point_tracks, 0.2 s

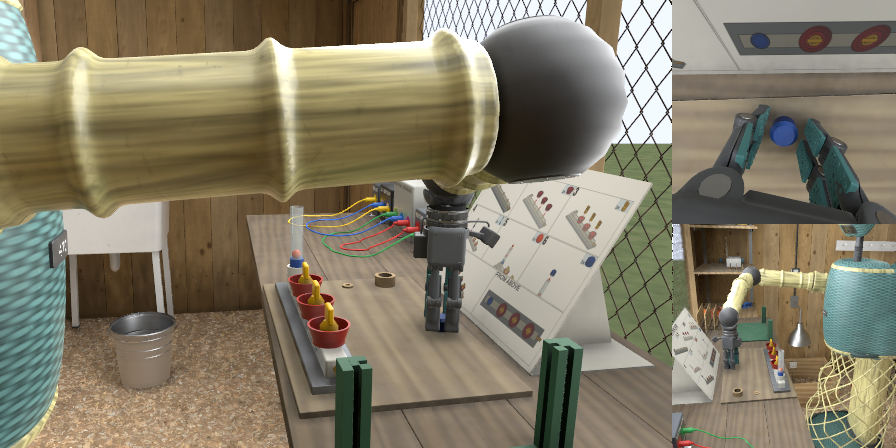R 168 143 948, -2 98 21, -12 21 -97, 46. Base. Camera 374, 1 -98 -21
0: (444.6, 239.7, 0.923)
1: (439.3, 305.7, 0.981)
2: (441.6, 320.6, 0.916)
base: (0.000, 0.000, 0.000)

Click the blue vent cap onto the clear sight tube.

0: (444.6, 241.5, 0.923)
1: (439.4, 307.4, 0.981)
2: (441.7, 322.3, 0.917)
